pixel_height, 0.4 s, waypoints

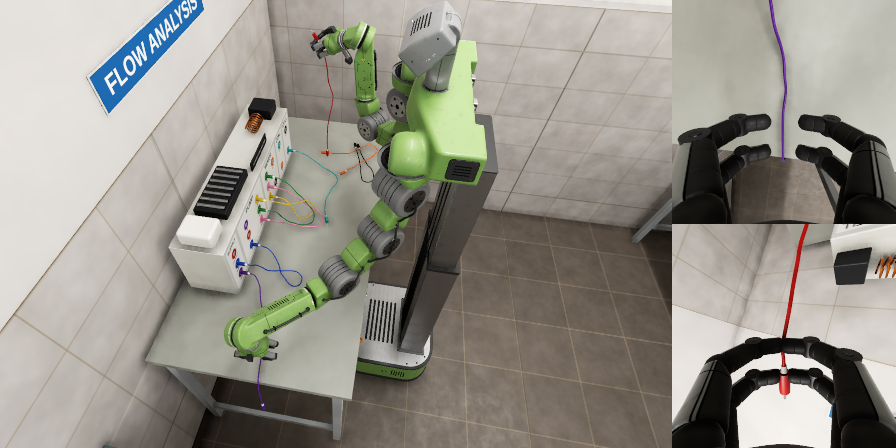R -64 691 1423, -61 41 68, -61 30 -73, 0, tips 19 -6 132, 18 4 131, -18 11 130, -18 -11 130. L -244 1223 456, 1 99 16, 100 0 -6, 26, tips 19 21 131, 18 -21 131, -18 -21 130, -18 21 131. Base. Camera 1284, 0 78 63, 100 0 0

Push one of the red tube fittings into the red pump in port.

R317043593t500528471i500462455m500462462r500538462 L258351061500500500499i500500500m500500500r500500500 B500500500
